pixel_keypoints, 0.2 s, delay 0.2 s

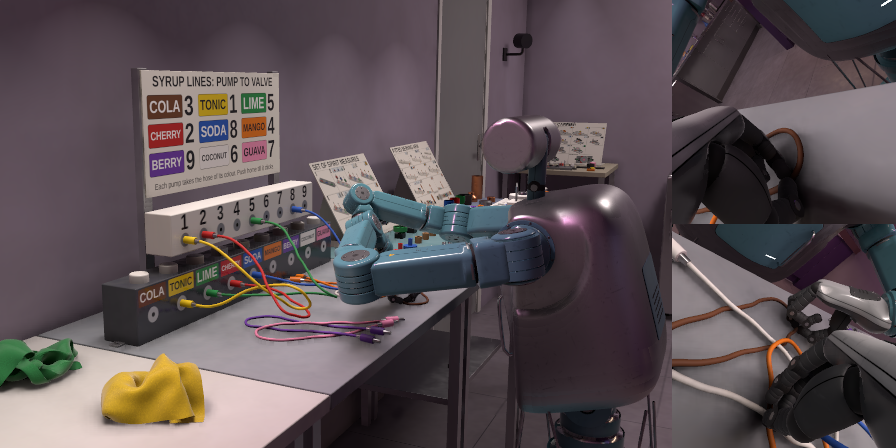R 93 144 1991, -8 99 14, 34 16 -93, 3, tips 15 38 125, 23 55 125, 7 56 125. L 161 193 1860, -3 96 26, -91 9 -40, 0, tips 17 -38 107, 19 -53 109, 6 -43 70. Base. Camera 520, 0 -98 -18

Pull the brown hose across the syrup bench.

R539514500532580502537584498t498496501i500500500m500500500 L568538498560610497570608499t502490495i502510494m500500495
